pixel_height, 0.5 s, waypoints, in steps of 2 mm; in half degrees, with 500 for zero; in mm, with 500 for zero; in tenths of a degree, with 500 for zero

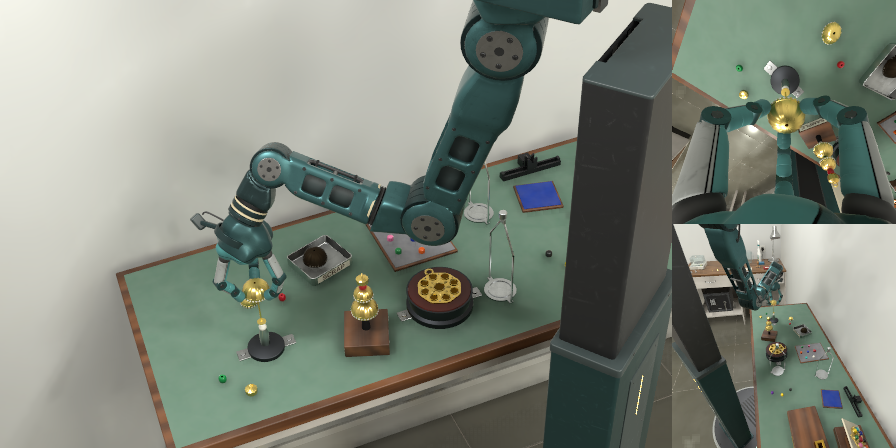R -237 1203 1252, 0 100 0, 85 0 52, 40, tips 0 -27 152, 26 15 152, -25 15 152. Base. Camera 2179, -5 65 76, 100 8 0

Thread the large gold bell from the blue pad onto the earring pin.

R255298474500500500485t500508497i488493496m512496496 B500500500
